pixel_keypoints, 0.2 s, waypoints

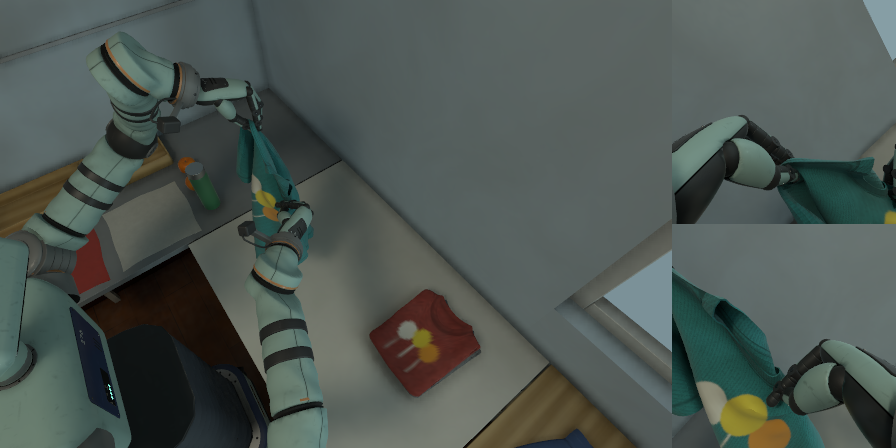R -106 -42 720, -49 -43 76, 84 -46 28, 0, tips 9 45 100, 16 28 99, 2 50 109. L -144 -171 625, 29 48 83, -81 59 -5, 0, tips 11 -35 105, 17 -44 106, 3 -44 106. Base. Camera 980, -3 -56 -83

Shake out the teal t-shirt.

R472508501443472501452466501t506513492i500499499m502486492 L378266499t503481492i500513495m501508496
